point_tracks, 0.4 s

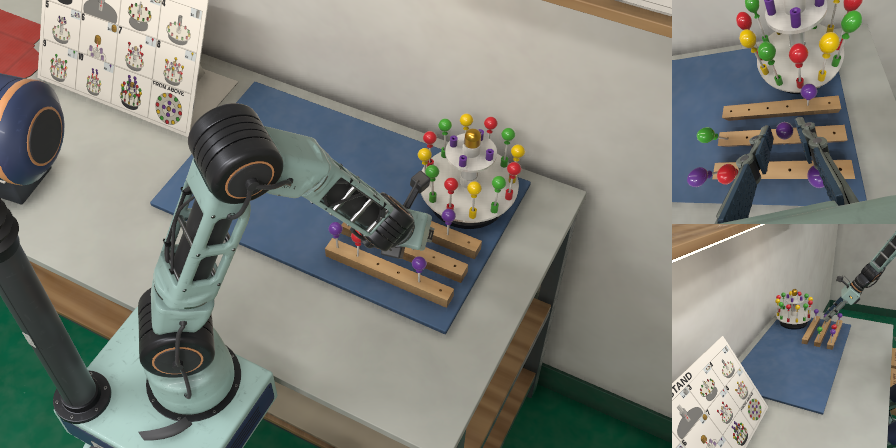R 135 12 1658, 23 5 97, 95 22 -23, 38. Base. Camera 1421, -6 -62 -78
0: (400.2, 226.3, 1.541)
1: (395.5, 226.1, 1.665)
2: (426.8, 233.3, 1.651)
base: (0.000, 0.000, 0.000)

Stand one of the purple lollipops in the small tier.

0: (400.1, 225.4, 1.540)
1: (400.0, 226.3, 1.661)
2: (422.0, 231.4, 1.652)
